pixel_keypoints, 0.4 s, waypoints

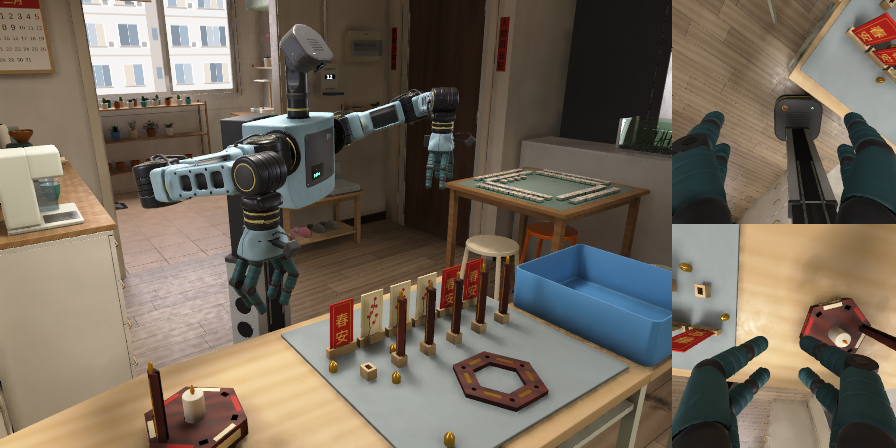R -120 130 859, 1 95 30, -73 21 -65, 29, tips 19 -23 131, 19 23 131, -19 23 131, -19 -23 131. L 297 -129 1414, 1 95 32, -37 30 -88, 112, tips 19 66 131, 19 -66 131, -19 -66 131, -19 66 131. Base. Camera 620, -1 -95 -32

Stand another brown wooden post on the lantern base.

R517490593525574589509585594t500500499i500499500m500500500r500500500 L604369500597440500606425500 B500500500
